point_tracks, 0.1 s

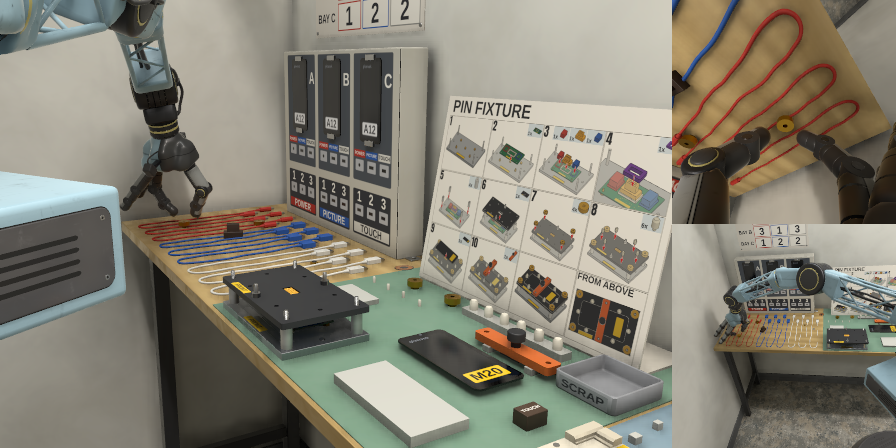R -337 -36 1458, 9 86 51, -96 -7 28, 32, tips 0 -29 176, 30 125 156, 0 26 178, -30 125 156. Base. Camera 350, 0 -97 -23
0: (170.2, 157.0, 1.397)
1: (192.6, 207.2, 1.451)
2: (171.6, 205.7, 1.466)
3: (0.000, -0.029, 0.176)
4: (0.030, 0.125, 0.156)
5: (0.000, 0.026, 0.178)
6: (-0.030, 0.125, 0.156)
base: (0.000, 0.000, 0.000)

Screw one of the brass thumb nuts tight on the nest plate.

0: (170.0, 163.9, 1.401)
1: (192.3, 213.7, 1.455)
2: (171.5, 212.2, 1.470)
3: (0.000, -0.030, 0.175)
4: (0.030, 0.125, 0.157)
6: (-0.030, 0.125, 0.157)
